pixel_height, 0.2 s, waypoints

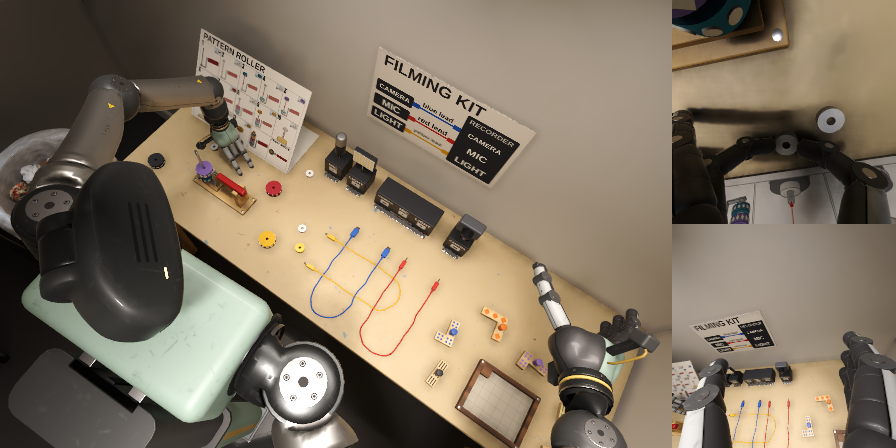R 406 617 147, 39 39 83, 85 20 -49, 126, tips 0 -75 145, 23 74 147, 0 74 147, -23 74 147. L -312 1214 786, 0 100 0, -65 0 76, 20, tips 0 22 129, 23 -98 133, 0 -16 130, -23 -98 133. Base. Camera 1217, 4 92 39, 100 -4 0

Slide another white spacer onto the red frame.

R579298600500500500500 L228149009500500500484t500496499i500506504m500504498r500506505 B500500500
